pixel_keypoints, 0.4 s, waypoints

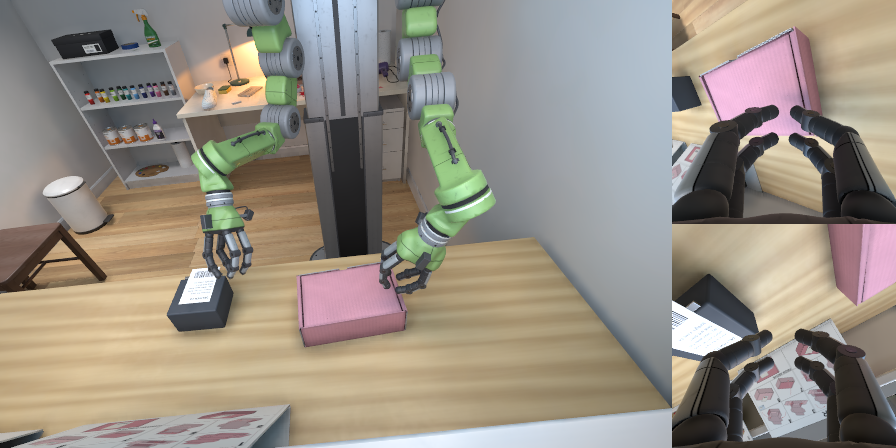R -245 108 737, 13 99 6, 85 -8 -52, 24, tips 18 -20 146, 18 20 146, -18 20 147, -18 -20 147. L 127 121 693, -34 67 67, 92 37 10, 12, tips 18 14 147, 18 -14 146, -18 -14 146, -18 14 146. Base. Camera 683, -9 -76 -64

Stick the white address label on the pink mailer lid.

R367479597372550585372549566i500501500m500500500r500500500 L584529501564585501548577500t500501501i500500500m500500500r500500500 B500500500
